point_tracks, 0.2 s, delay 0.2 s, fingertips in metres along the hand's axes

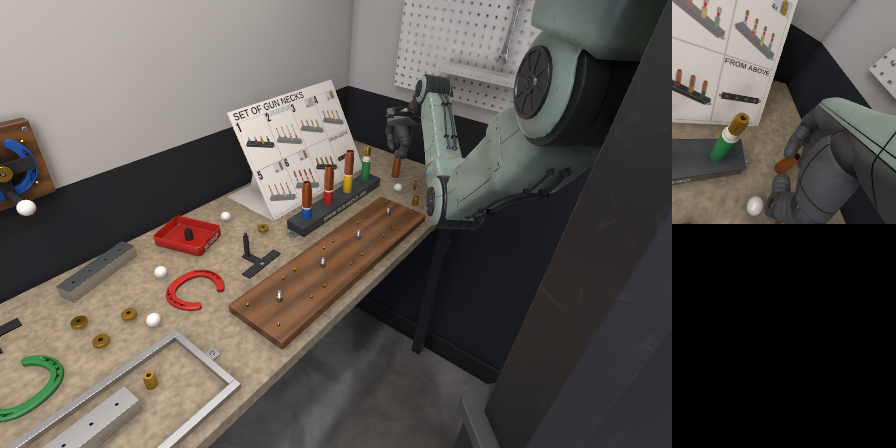R 175 -208 1224, -6 80 60, -22 -59 77, 13, tips 22 34 129, 23 79 131, 8 52 89, -14 48 80. Base. Camera 644, 5 -82 -57
0: (400.3, 113.9, 1.152)
1: (395.9, 155.3, 1.212)
2: (392.3, 150.2, 1.237)
3 thumb: (0.022, 0.034, 0.129)
4 index: (0.023, 0.079, 0.131)
5 middle: (0.008, 0.052, 0.089)
6 ring: (-0.014, 0.048, 0.080)
base: (0.000, 0.000, 0.000)

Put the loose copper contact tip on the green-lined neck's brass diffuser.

0: (419.8, 133.1, 1.187)
1: (415.9, 172.8, 1.244)
2: (410.5, 167.8, 1.269)
5 middle: (0.008, 0.053, 0.089)
